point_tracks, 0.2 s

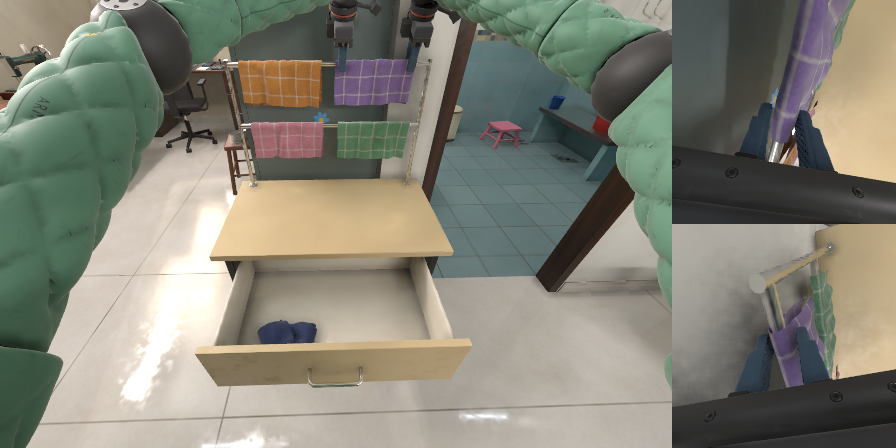R 219 -477 809, -1 49 87, 3 87 -49, 26. L 18 -474 805, -1 49 87, 2 87 -49, 26. Base. Head 0 39. Camera 1361, 0 -77 -64
0: (420.3, 15.8, 0.705)
1: (407.5, 57.8, 0.821)
2: (409.9, 66.9, 0.798)
10: (342.4, 15.9, 0.700)
11: (341.4, 67.3, 0.794)
12: (340.8, 58.2, 0.816)
base: (0.000, 0.000, 0.000)
head: (0.002, 0.680)

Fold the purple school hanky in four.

0: (420.3, 15.7, 0.704)
1: (407.7, 58.0, 0.820)
2: (409.8, 66.5, 0.799)
10: (342.6, 15.7, 0.700)
11: (341.5, 66.8, 0.794)
12: (341.0, 58.3, 0.815)
